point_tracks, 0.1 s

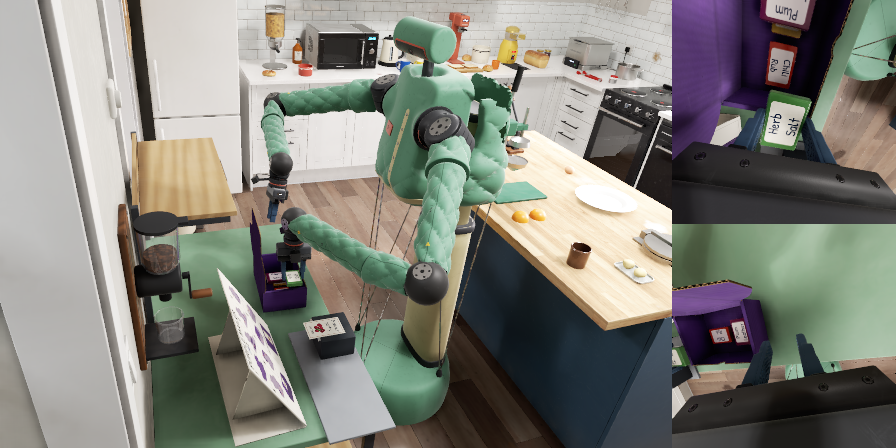R -246 -26 2008, -20 94 26, -32 -31 89, 35. L -145 174 1779, -7 88 46, 97 -5 24, 51. Base. Camera 1194, 6 -86 -51
0: (275.9, 185.9, 1.977)
1: (272.0, 218.5, 1.984)
2: (268.9, 214.1, 2.033)
10: (293.0, 243.7, 1.723)
11: (302.2, 273.8, 1.787)
12: (281.4, 275.3, 1.770)
base: (0.000, 0.000, 0.000)

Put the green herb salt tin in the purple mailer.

0: (275.9, 185.9, 1.978)
1: (271.9, 218.4, 1.984)
2: (268.9, 214.1, 2.033)
10: (285.9, 239.1, 1.754)
11: (293.7, 268.2, 1.820)
12: (276.5, 269.8, 1.805)
